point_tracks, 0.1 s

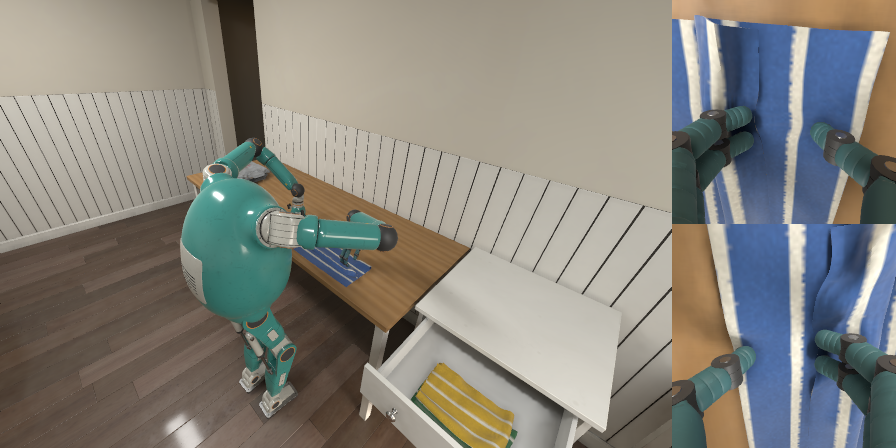R 71 173 1345, -5 86 51, -70 33 -63, 48, tips 0 -32 145, 12 33 146, -12 33 146. L -208 29 1556, -5 86 51, 70 -34 63, 47, tips 0 31 145, 12 -34 146, -12 -33 146. Base. Camera 1666, 5 -85 -52
0: (351.8, 238.4, 1.284)
1: (354.4, 256.2, 1.367)
2: (345.0, 262.1, 1.324)
3: (0.000, -0.032, 0.145)
4: (0.012, 0.033, 0.146)
5: (-0.012, 0.033, 0.146)
10: (297.1, 209.1, 1.494)
11: (302.1, 226.1, 1.577)
12: (292.8, 230.3, 1.535)
13: (0.000, 0.031, 0.145)
14: (0.012, -0.034, 0.146)
15: (-0.012, -0.033, 0.146)
base: (0.000, 0.000, 0.000)

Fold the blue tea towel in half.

0: (351.5, 239.1, 1.283)
1: (354.7, 256.5, 1.368)
2: (344.0, 263.2, 1.320)
3: (0.000, -0.034, 0.145)
4: (0.012, 0.039, 0.147)
5: (-0.012, 0.039, 0.146)
10: (296.5, 209.5, 1.494)
11: (302.5, 226.1, 1.581)
12: (291.3, 231.1, 1.531)
13: (0.000, 0.036, 0.146)
14: (0.012, -0.040, 0.147)
15: (-0.012, -0.040, 0.147)
